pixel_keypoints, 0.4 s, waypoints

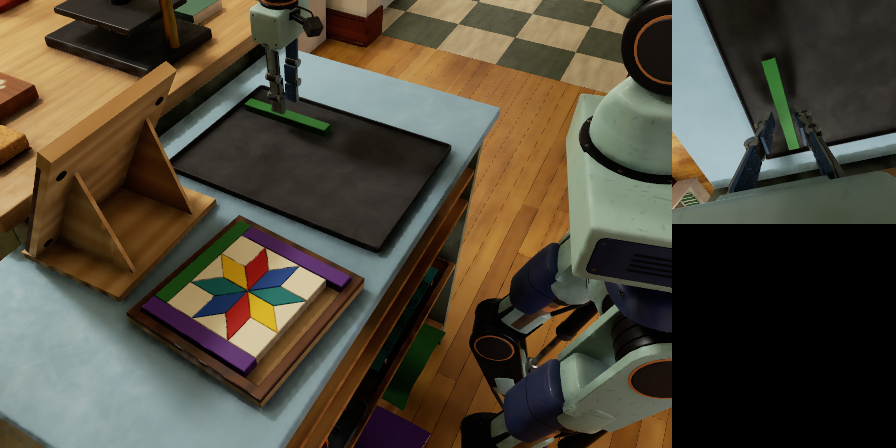R -95 -238 1147, -1 71 70, -49 61 -62, 35. Base. Camera 689, 0 -72 -70

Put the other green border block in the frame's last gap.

R446237516457314514441335515
